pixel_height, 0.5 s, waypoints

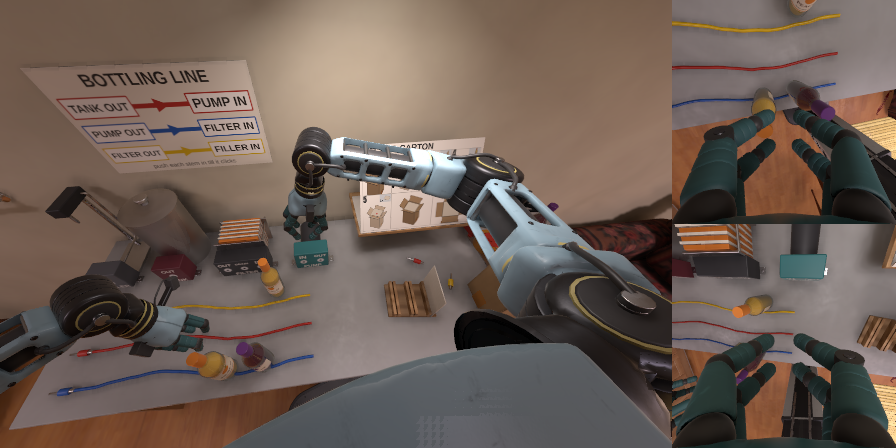R -77 451 338, -17 98 -3, 97 17 16, 19, tips 19 -17 131, 19 18 131, -19 17 132, -19 -17 131. L -310 542 108, 18 98 0, 98 -18 -1, 18, tips 18 17 131, 19 -17 131, -19 -17 131, -19 17 131. Base. Head -23 52. Camera 833, 0 79 62, 100 0 0

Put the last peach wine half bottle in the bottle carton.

R304228382501499500501t500500500i500500500m500500500r500499500 L193337292500500500500t501501500i500499500m500500500r500500500 B503516504
